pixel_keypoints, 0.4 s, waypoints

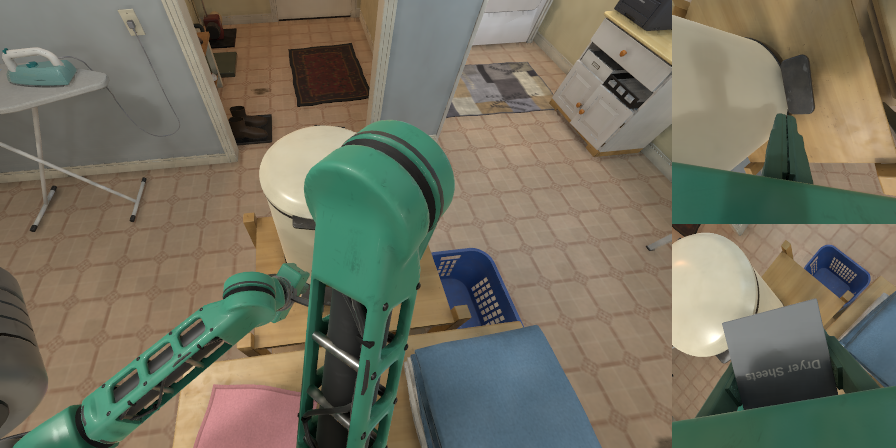R 62 11 440, 14 12 98, 89 42 -18, 73. L -75 151 719, 27 11 96, -49 87 4, 0. Base. Camera 774, 0 -55 -84

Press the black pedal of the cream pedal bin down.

R541492500515490499569528501 L458607565 B501501500
